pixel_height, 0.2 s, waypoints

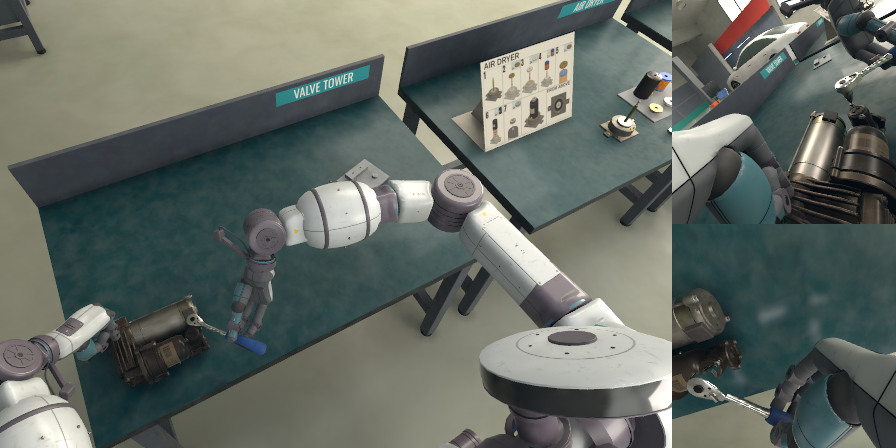R -173 1008 409, -32 33 -89, 25 93 26, 12, tips 21 41 153, 34 71 154, 9 76 154. L -462 1038 410, 6 98 19, -34 20 -92, 0, tips 30 -54 100, 25 -63 154, 8 -54 93. Base. Camera 1134, 4 81 58, 100 -5 0

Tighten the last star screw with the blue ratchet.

R225346122499539498488t514547477i497487495m498471483 L112339075497500500500t500500500i499495501m500500500 B500500500
